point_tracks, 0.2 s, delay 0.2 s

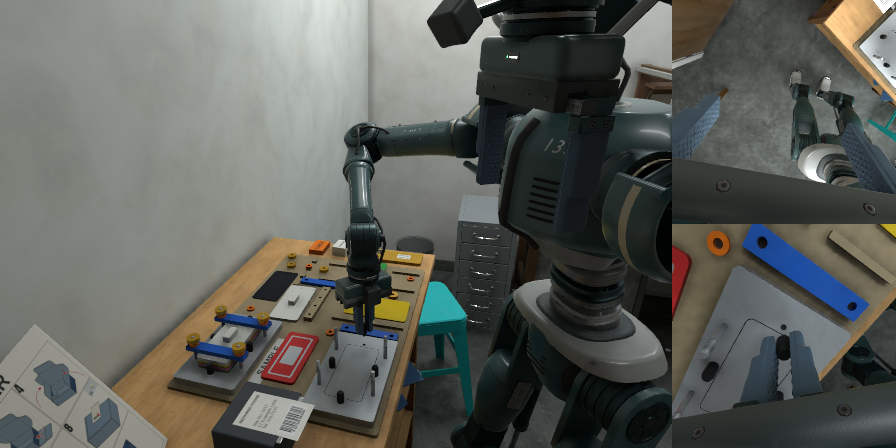R 61 221 965, 3 92 38, 89 -20 40, 12. L 159 -29 378, 3 92 39, -18 -37 91, 110. Base. Camera 649, -3 -92 -39
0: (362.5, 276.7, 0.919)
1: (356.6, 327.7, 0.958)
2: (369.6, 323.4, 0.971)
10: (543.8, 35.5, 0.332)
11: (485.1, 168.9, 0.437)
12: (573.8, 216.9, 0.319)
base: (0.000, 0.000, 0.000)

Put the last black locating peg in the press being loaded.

0: (363.0, 278.3, 0.919)
1: (359.6, 328.5, 0.961)
2: (367.7, 325.7, 0.969)
10: (543.8, 35.1, 0.332)
11: (485.0, 168.6, 0.437)
12: (573.7, 216.4, 0.319)
